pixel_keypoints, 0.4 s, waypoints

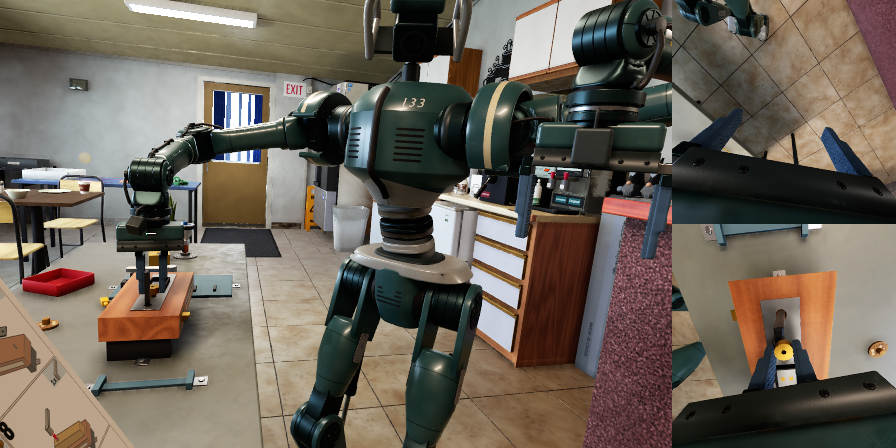R -347 117 761, -6 98 17, -93 1 -38, 23. L 271 13 447, -6 98 17, 79 16 -60, 110. Base. Camera 373, 7 -98 -17

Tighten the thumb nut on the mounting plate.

R316497500334589504300592496 L761351500 B500500500
